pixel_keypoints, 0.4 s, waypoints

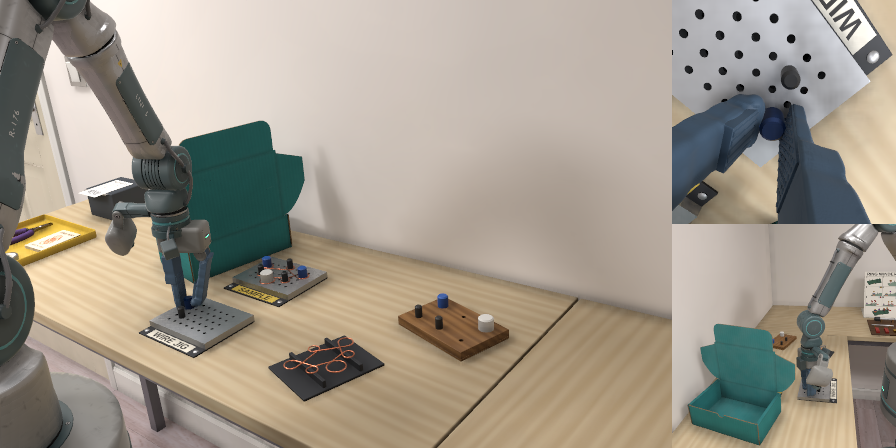R -271 137 1234, 7 93 36, -99 1 17, 16. Base. Camera 1372, -9 -93 -36

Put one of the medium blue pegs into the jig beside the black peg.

R339522500361614500336613501 B500500500
